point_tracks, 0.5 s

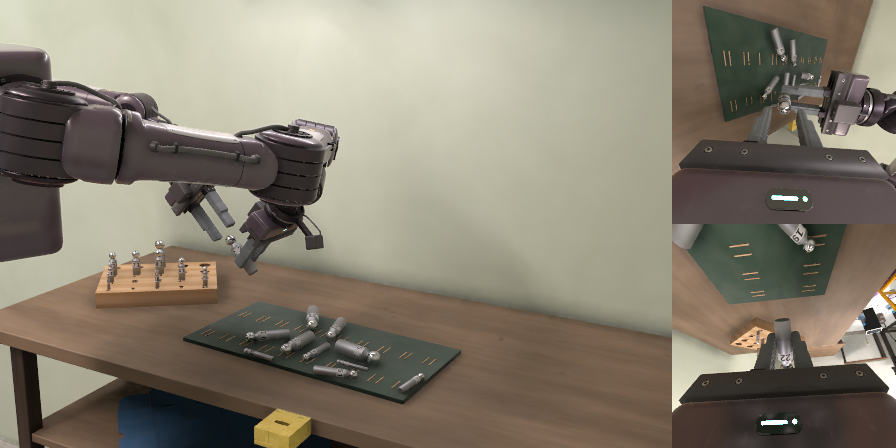R -165 64 1471, -54 66 52, -54 21 -82, 21. L -215 7 1486, 58 79 -18, 61 -58 -54, 35. Base. Camera 586, 2 -97 -25
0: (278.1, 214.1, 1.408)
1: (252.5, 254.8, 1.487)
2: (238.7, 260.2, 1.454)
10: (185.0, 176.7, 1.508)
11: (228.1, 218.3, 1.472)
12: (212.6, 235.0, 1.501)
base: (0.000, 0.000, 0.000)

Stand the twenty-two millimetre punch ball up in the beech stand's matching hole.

0: (278.3, 213.9, 1.408)
1: (249.1, 255.9, 1.478)
2: (242.3, 258.5, 1.462)
10: (194.3, 188.8, 1.504)
11: (237.8, 230.8, 1.467)
12: (222.1, 247.4, 1.497)
